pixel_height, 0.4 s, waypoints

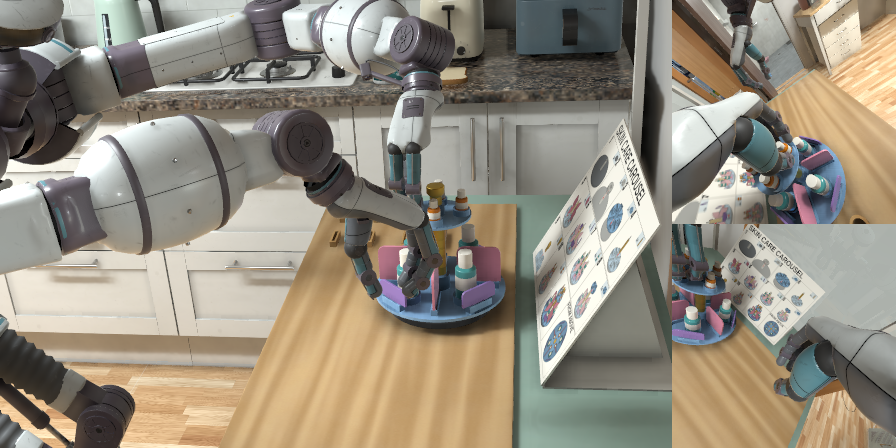R 23 607 1097, 0 100 0, 99 0 15, 24, tips 21 36 154, 34 79 154, 9 80 154. L 72 616 1396, 2 100 -6, 18 5 98, 18, tips 22 -38 154, 34 -76 154, 9 -78 155. Base. Camera 821, -4 42 90, 100 8 0

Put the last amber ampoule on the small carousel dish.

R390281214500500500499t500500500i500499500m500500500 L410188218500500500505t500503500i500497500m500498500 B500500500
